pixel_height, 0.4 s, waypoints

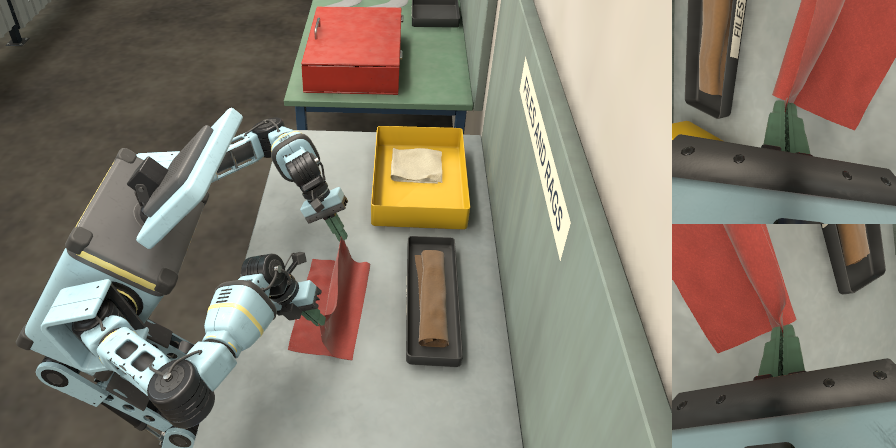R -70 1163 1010, 52 85 8, 83 -49 -26, 2. L -14 1165 1302, 45 85 -27, -88 48 6, 2. Base. Camera 1276, -2 65 76, 100 3 0

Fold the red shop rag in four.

R313322098500500494499 L335238095499497495498 B500500500
